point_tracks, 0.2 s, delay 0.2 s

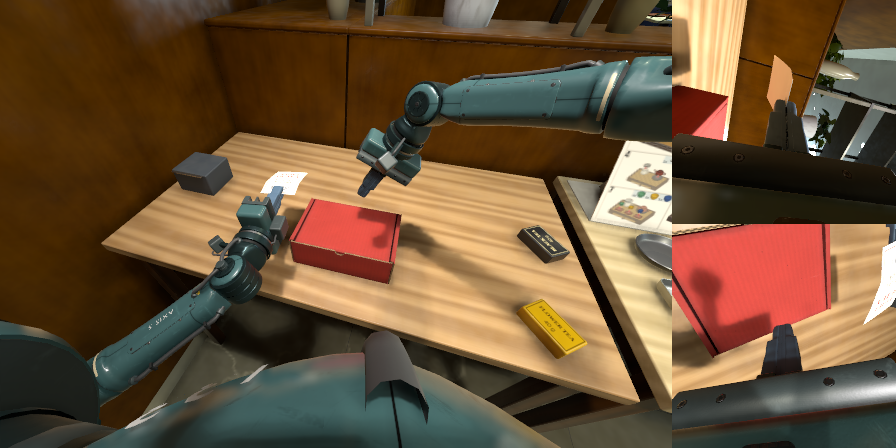R 61 -73 550, -41 53 74, -88 -45 -16, 0. L -124 -65 541, 16 -73 66, -6 -68 -73, 0. Base. Head 9 46. Camera 503, 0 -70 -71
0: (395.8, 146.8, 0.461)
1: (367.1, 191.1, 0.551)
2: (359.1, 186.7, 0.548)
10: (256.2, 235.6, 0.461)
11: (275.6, 188.6, 0.534)
12: (277.8, 195.9, 0.548)
base: (0.000, 0.000, 0.000)
head: (0.164, 0.796)

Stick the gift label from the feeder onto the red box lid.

0: (395.7, 146.3, 0.461)
1: (366.9, 191.0, 0.551)
2: (358.9, 186.4, 0.548)
10: (312.6, 259.5, 0.424)
11: (331.1, 211.5, 0.506)
12: (331.3, 219.3, 0.518)
